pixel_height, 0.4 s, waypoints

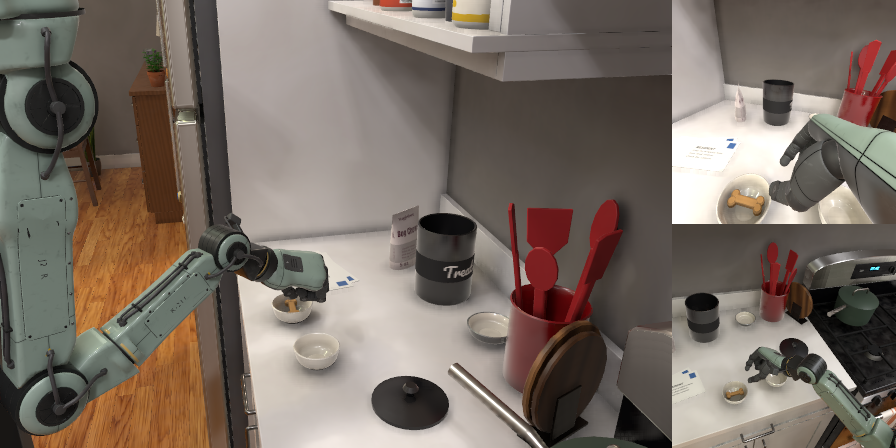R -65 607 1073, 3 85 53, 98 -12 13, 15, tips 20 32 149, 20 80 150, 8 52 89, -13 48 80. Camera 707, 0 39 92, 100 0 0

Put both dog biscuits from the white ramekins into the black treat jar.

R292298053501490514501t500500500i500500500m500500500r500500500
